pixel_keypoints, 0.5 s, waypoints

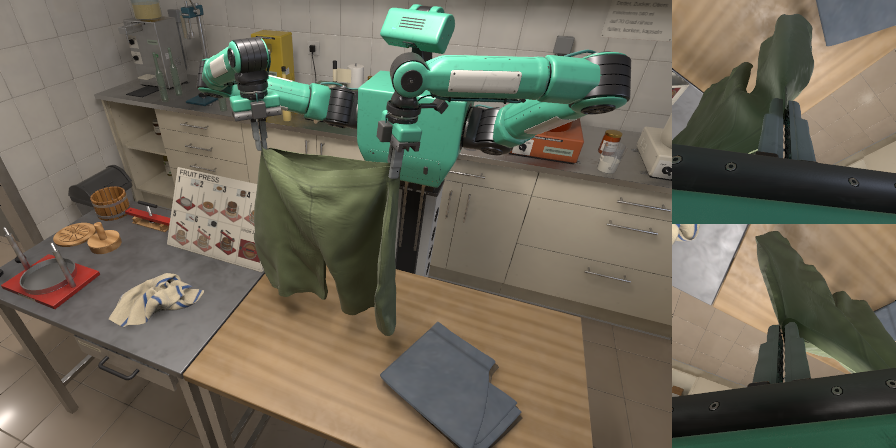R -186 -198 1027, 4 85 52, 94 -22 28, 3. L 126 -116 910, -7 81 58, 24 57 -78, 3. Camera 985, 0 -82 -58

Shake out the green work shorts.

R424284503423360500435357502 L570316503562398504560394499
